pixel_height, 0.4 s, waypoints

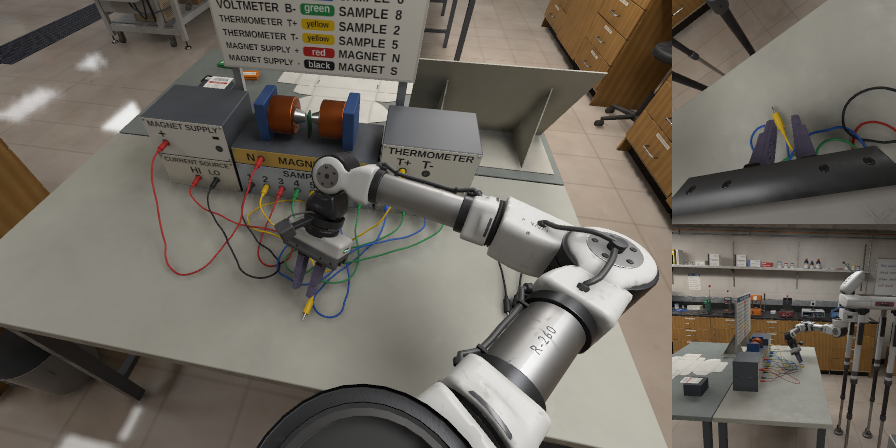R -58 541 322, -27 87 -41, -83 1 55, 22. Base. Head 12 49. Camera 599, 0 75 66, 100 0 0

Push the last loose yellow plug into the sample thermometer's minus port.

R309295033500476500500 E501499
